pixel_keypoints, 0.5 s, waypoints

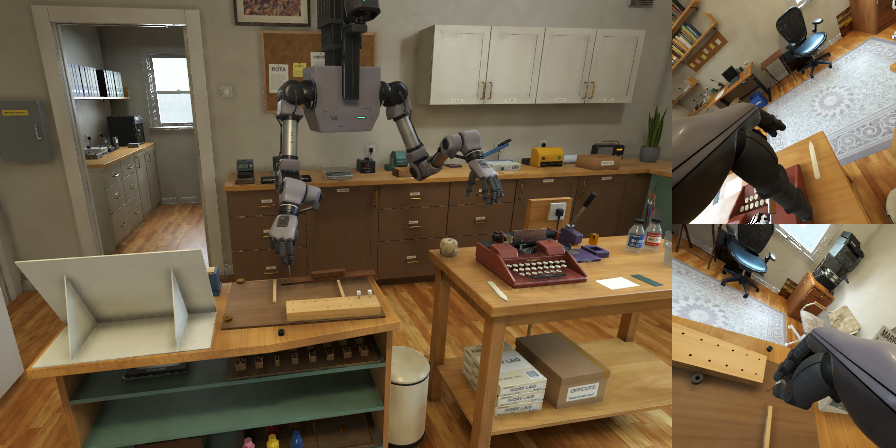R -141 111 1231, 1 95 30, -17 30 -94, 3, tips 14 37 124, 21 54 126, 5 56 125, -12 42 56, -28 40 51. L 521 -97 1472, 0 95 30, -35 -28 90, 96, tips 15 12 123, 26 -105 124, 5 -106 125, -16 -106 122, -40 -102 103. Base. Camera 1478, -1 -95 -30

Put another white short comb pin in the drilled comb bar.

R416493512420546508417549516t501514495i499492497m500493497r500500500l500499500 L644410500630454500651465500 B500500500
